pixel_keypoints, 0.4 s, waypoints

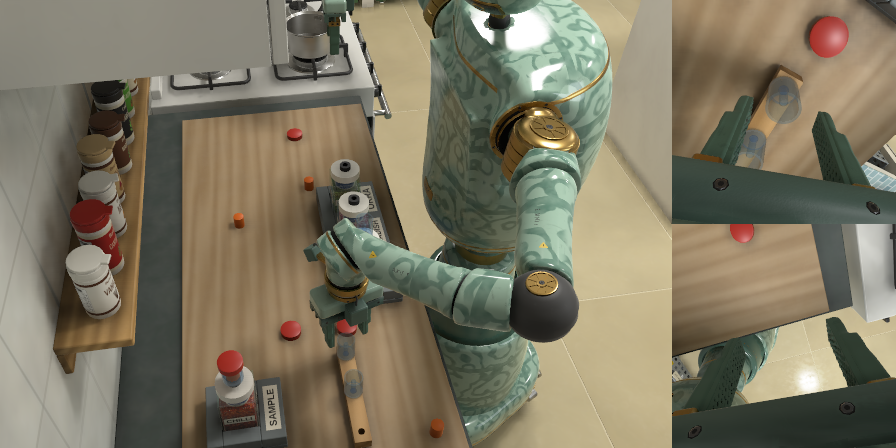R -7 -418 1525, -1 70 71, -8 -71 70, 70. L 18 185 1143, 1 71 71, 90 -31 30, 52. Base. Camera 1037, 0 -70 -71

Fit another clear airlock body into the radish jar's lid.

R496151500498240500495209500 L510612522527665520490687520 B500500500
